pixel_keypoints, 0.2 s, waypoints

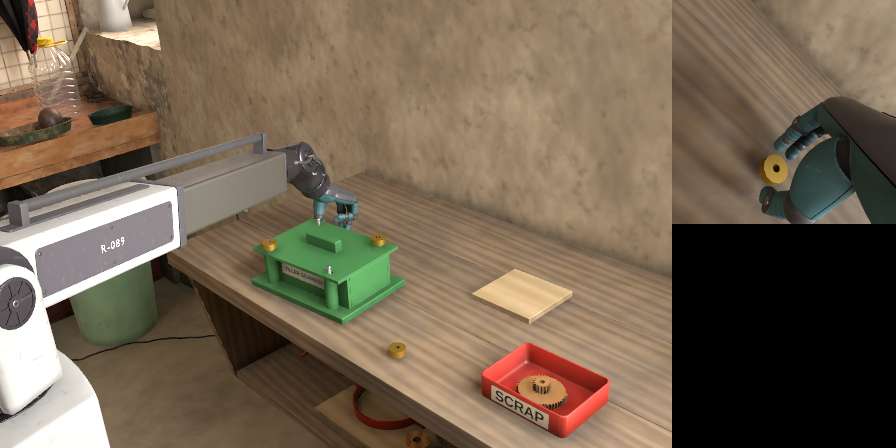R -1 13 1682, 7 90 42, 70 -35 63, 40, tips 15 20 122, 24 75 123, 6 74 123, -9 31 78, -18 32 70. Base. Camera 743, -7 -90 -42

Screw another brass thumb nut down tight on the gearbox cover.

R493436503491517506505506500t500511500i500491500m500489500r500499499l500499500 B500500500
